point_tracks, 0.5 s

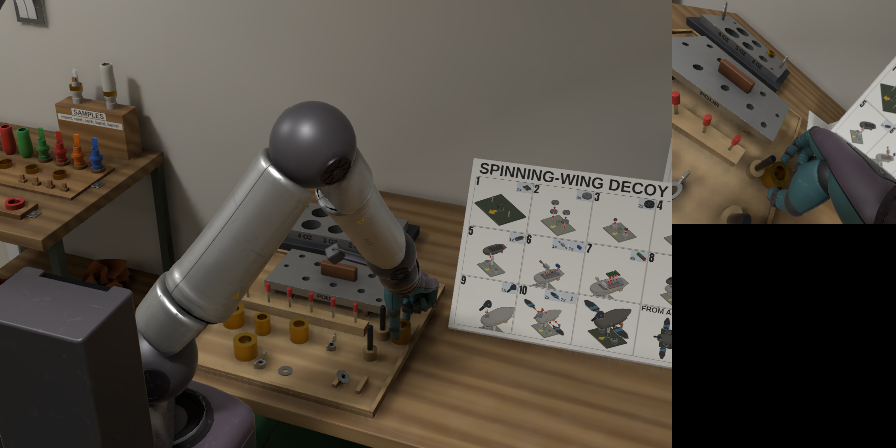R 112 168 1519, 1 87 50, 38 -46 80, 23, tips 15 20 125, 15 72 126, 6 43 74, -10 40 67, -21 39 60. Base. Camera 943, -1 -87 -49
0: (402.9, 262.1, 1.459)
1: (396.9, 328.8, 1.502)
2: (405.0, 314.8, 1.536)
3: (0.015, 0.020, 0.125)
4: (0.015, 0.072, 0.126)
5: (0.006, 0.043, 0.074)
6: (-0.010, 0.040, 0.067)
7: (-0.021, 0.039, 0.060)
base: (0.000, 0.000, 0.000)

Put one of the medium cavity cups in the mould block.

0: (402.5, 263.2, 1.460)
1: (398.7, 326.4, 1.511)
2: (403.0, 319.1, 1.529)
3: (0.016, 0.031, 0.123)
4: (0.016, 0.058, 0.124)
5: (0.006, 0.044, 0.074)
6: (-0.010, 0.041, 0.065)
7: (-0.021, 0.039, 0.059)
